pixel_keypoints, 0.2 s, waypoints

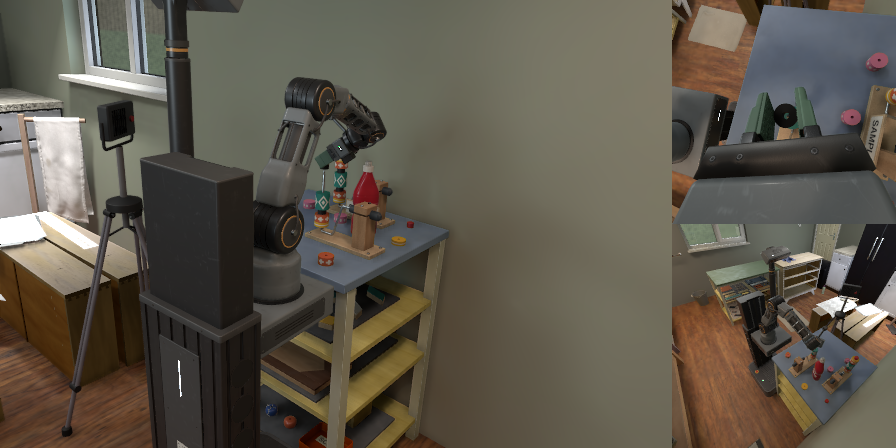R -40 -198 1595, -78 46 42, 31 -31 90, 28. Base. Camera 1527, 6 -94 -35

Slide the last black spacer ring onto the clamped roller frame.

R517376501484408504488404498 B500500500
